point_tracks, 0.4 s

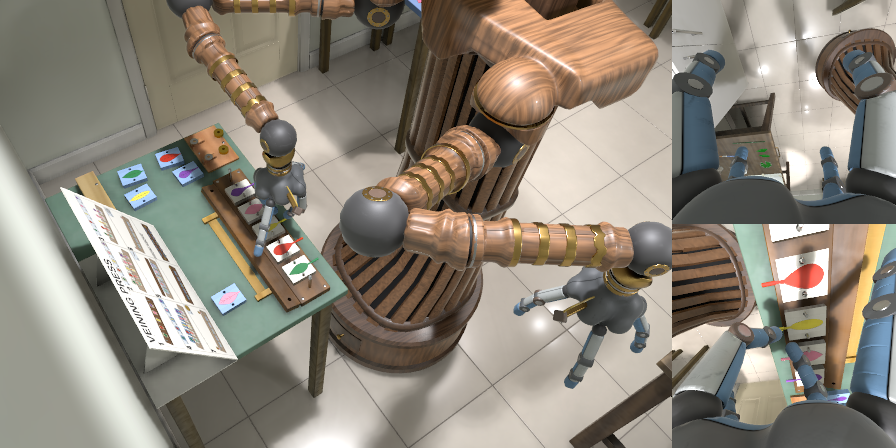R -144 -33 1591, -6 56 83, -94 -31 14, 15, tips 0 -18 179, 142 0 161, 0 17 178, -146 0 157. L 456 195 1154, -5 56 83, -95 -29 13, 195, tips 0 110 179, 110 0 179, 0 -110 179, -110 0 179. Camera 1383, 6 -56 -83
0: (278.7, 181.9, 1.491)
1: (285.9, 212.3, 1.588)
2: (273.3, 208.1, 1.593)
3: (0.000, -0.018, 0.179)
4: (0.142, 0.000, 0.161)
5: (0.000, 0.017, 0.178)
6: (-0.146, 0.000, 0.157)
10: (603.9, 297.1, 1.054)
11: (520.8, 308.4, 1.168)
12: (635.1, 344.5, 1.139)
13: (0.000, 0.110, 0.179)
14: (0.110, 0.000, 0.179)
15: (0.000, -0.110, 0.179)
16: (-0.110, 0.000, 0.179)

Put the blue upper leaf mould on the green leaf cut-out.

0: (259.8, 176.1, 1.499)
1: (276.1, 208.0, 1.595)
2: (247.6, 200.9, 1.602)
3: (0.000, -0.041, 0.179)
4: (0.145, 0.000, 0.158)
5: (0.000, 0.040, 0.179)
6: (-0.145, 0.000, 0.158)
10: (603.7, 296.9, 1.054)
11: (520.6, 308.2, 1.168)
12: (634.9, 344.4, 1.139)
